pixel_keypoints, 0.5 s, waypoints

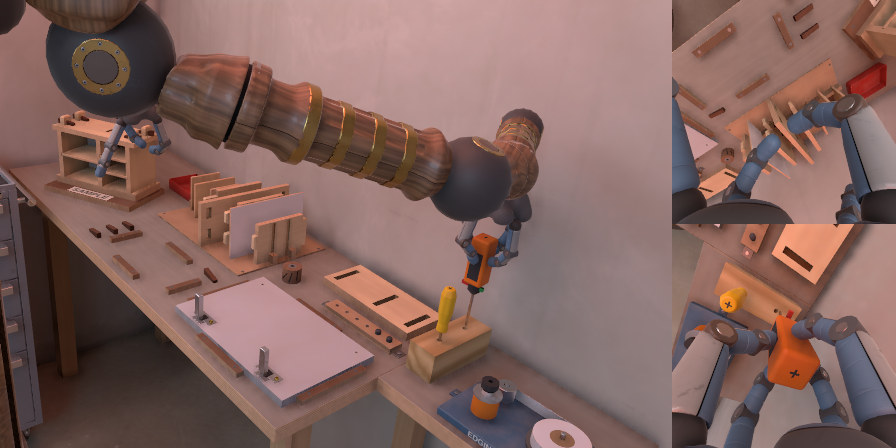R 307 66 1320, -13 85 51, 89 -13 44, 33, tips 0 -24 175, 32 -6 178, 12 29 177, -20 9 174. L -471 -187 1590, -2 74 67, -82 -39 41, 18, tips 0 19 163, 146 0 158, 0 -19 163, -145 0 159. Base. Camera 822, 10 -91 -41

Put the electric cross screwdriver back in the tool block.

R660473500638549503652545498t500538472i441505451m488443451r547492457 L304326500307383501319392499t500500500i500500500m500500500r498500499 B500500500
